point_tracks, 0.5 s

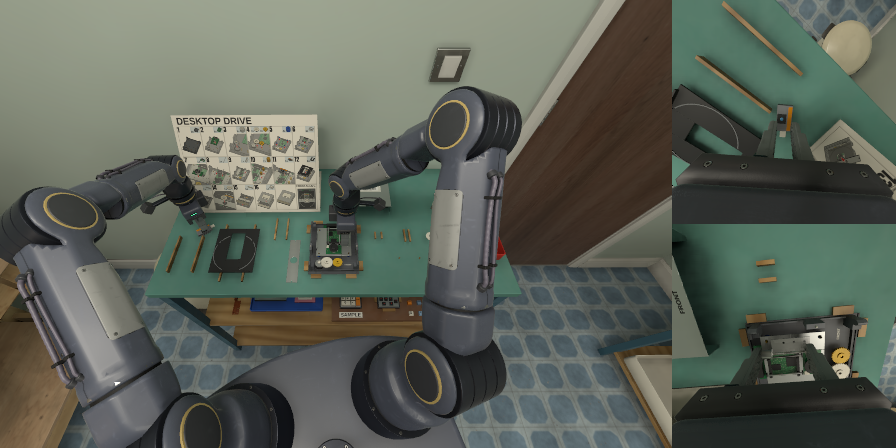R 25 25 819, 0 57 82, 0 82 -57, 62. L -411 -1 840, -1 58 81, -57 -67 48, 19. Base. Head -15 54. Camera 724, 0 -58 -82
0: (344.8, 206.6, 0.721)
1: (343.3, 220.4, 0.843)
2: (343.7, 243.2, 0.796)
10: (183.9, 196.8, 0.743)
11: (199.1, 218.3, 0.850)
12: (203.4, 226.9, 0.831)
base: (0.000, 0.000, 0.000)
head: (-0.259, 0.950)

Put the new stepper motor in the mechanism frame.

0: (344.7, 208.7, 0.729)
1: (343.2, 223.4, 0.848)
2: (343.6, 243.4, 0.807)
10: (183.9, 196.9, 0.743)
11: (199.1, 218.3, 0.850)
12: (203.4, 226.9, 0.831)
